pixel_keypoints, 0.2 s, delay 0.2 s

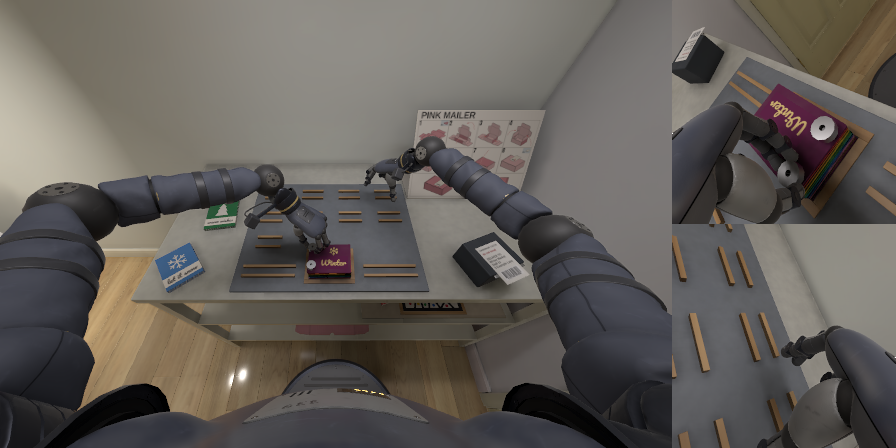R 149 -115 757, -2 61 79, -71 -57 42, 95, tips 16 -9 124, 24 102 126, 7 102 126, -10 40 66, -21 39 59. L -68 63 640, 0 61 79, -92 -32 24, 19, tips 15 -30 124, 23 -64 126, 6 -63 125, -10 -42 56, -22 -41 51. Base. Head 0 52. Camera 616, 0 -61 -79

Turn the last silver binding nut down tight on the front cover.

R550404501556460503531436498t500500500i500500500m499500500r500500500l500500500 L471493500474527503476537496t500492498i499505499m500504498r500500500l501500500 E500499
